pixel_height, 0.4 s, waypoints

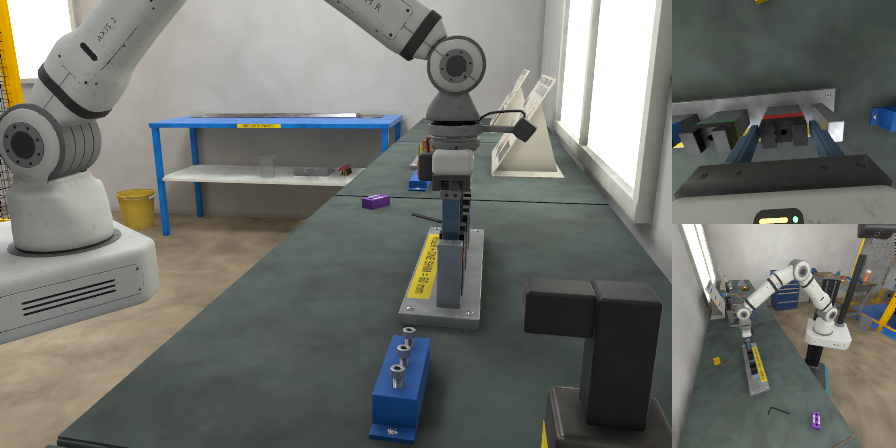R 153 232 756, 1 100 0, -26 0 -97, 71. Base. Camera 323, -1 27 96, 100 2 0

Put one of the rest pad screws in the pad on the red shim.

R451200143500499500460 B500500500
